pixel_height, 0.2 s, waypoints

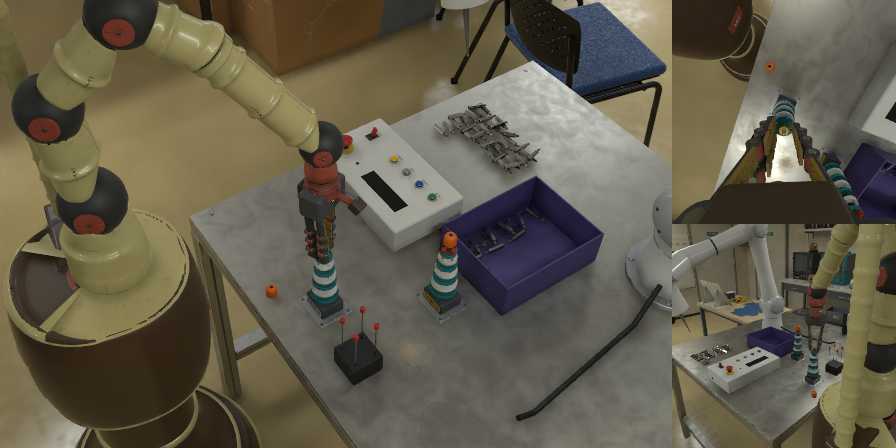R -33 1295 1102, 0 100 0, 53 0 85, 25. Base. Camera 1498, 0 74 67, 100 1 0

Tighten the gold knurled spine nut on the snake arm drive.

R323245202500454500485
